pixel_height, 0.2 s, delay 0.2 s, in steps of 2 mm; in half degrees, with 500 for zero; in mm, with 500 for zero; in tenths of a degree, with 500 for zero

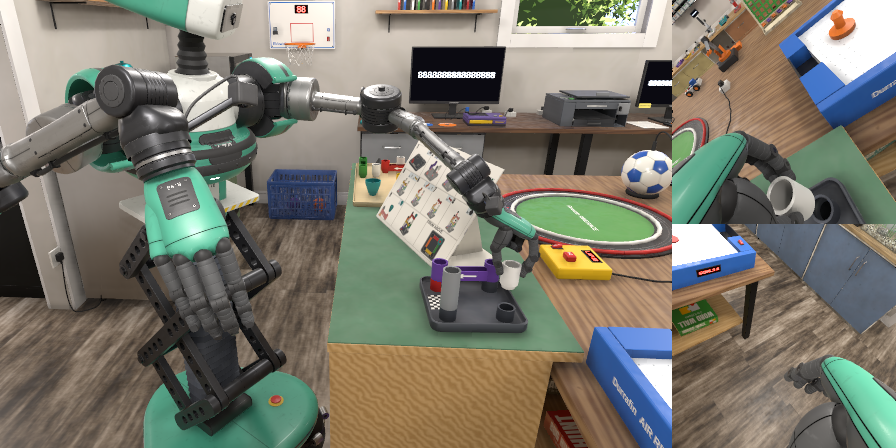R -121 265 464, 15 94 31, 37 24 -90, 96, tips 15 -12 123, 21 106 124, 4 106 125, -13 107 122, -28 104 102. L 353 449 839, 0 100 0, -100 0 -2, 27, tips 14 -25 124, 23 -67 126, 6 -67 125, -10 -43 56, -22 -42 51. Base. Camera 1338, 0 38 92, 100 0 0

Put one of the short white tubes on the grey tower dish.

R229281537 L509283427498501498485t503471490i498516495m499515494r500500500l501501501 B500500500
